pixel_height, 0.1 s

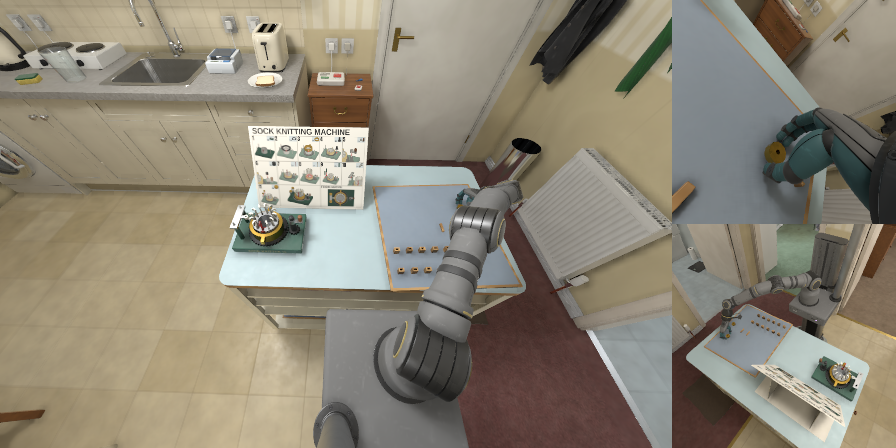R 493 672 569, 0 100 0, -3 0 100, 35, tips 13 15 104, 20 63 105, 6 63 105. Base. Camera 699, 0 81 58, 100 0 0

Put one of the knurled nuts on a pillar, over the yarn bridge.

R460206023500500500501t500500500i500500500m500500500 B500500500
